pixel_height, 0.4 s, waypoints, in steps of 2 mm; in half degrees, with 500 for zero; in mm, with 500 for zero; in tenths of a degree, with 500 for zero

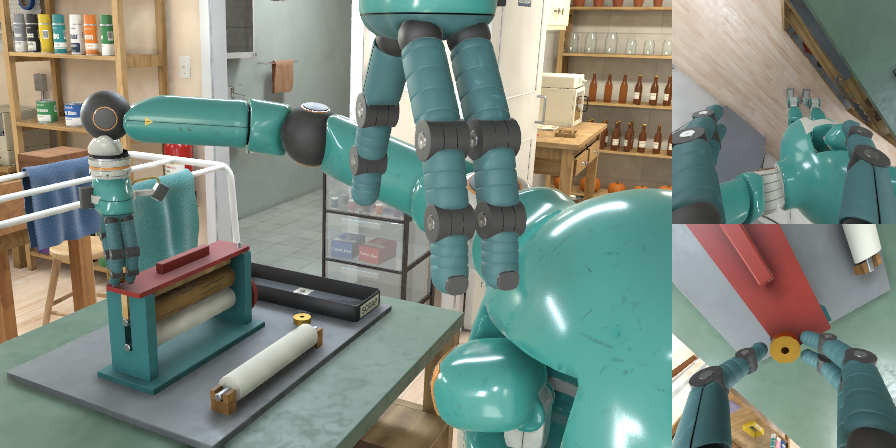R -330 362 1019, 0 100 0, 52 0 -85, 36, tips 0 -27 145, 12 26 147, -12 26 147. L 40 91 349, 0 100 0, -27 0 96, 126, tips 0 75 145, 12 -74 147, -12 -74 147. Base. Camera 1416, 0 27 96, 100 -1 0

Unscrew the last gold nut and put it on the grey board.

R118268527500595499499t500501500i500500500m500499500 L410211663 B500500500
